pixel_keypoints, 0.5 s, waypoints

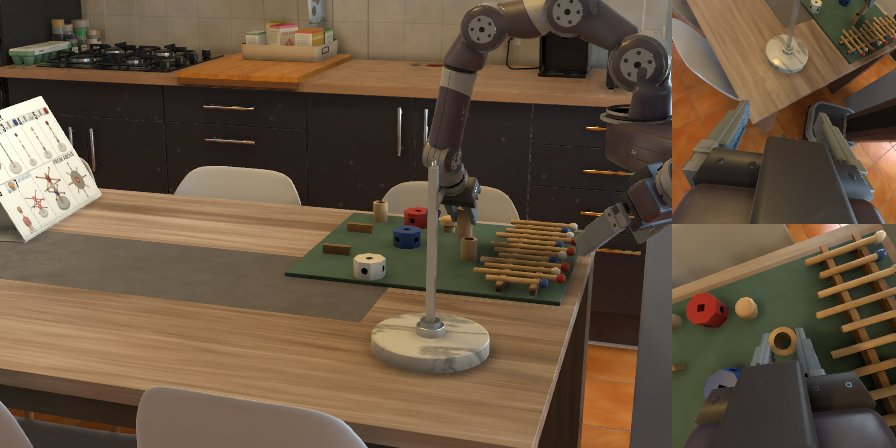R 283 -19 2245, 31 54 78, 89 13 -44, 33. L 367 17 1346, -40 47 79, 84 -15 52, 94. Base. Camera 1445, -1 -96 -29

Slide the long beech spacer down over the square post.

R617398445607448447628447454 L836451500 B500500500
